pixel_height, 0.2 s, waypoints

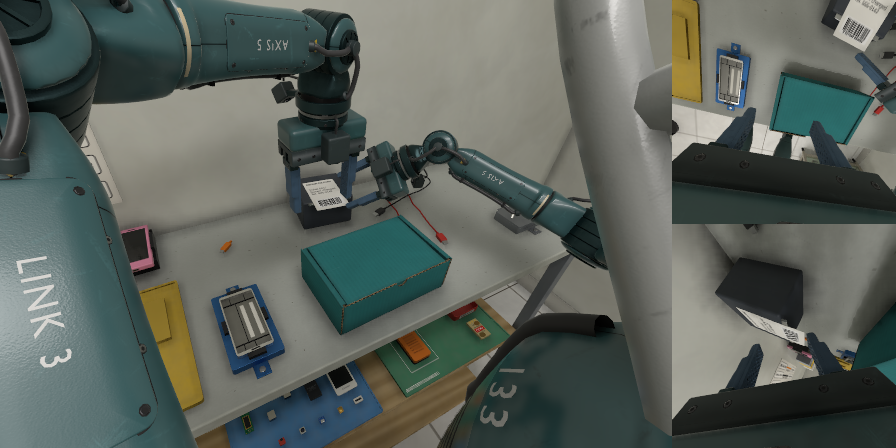R 42 394 621, -82 56 13, 28 58 -77, 62. L -11 283 425, 0 100 1, 86 0 50, 76. Base. Camera 499, 2 62 78, 100 -4 0

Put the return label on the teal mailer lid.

R339194091500500500500 L321195216 B500500500
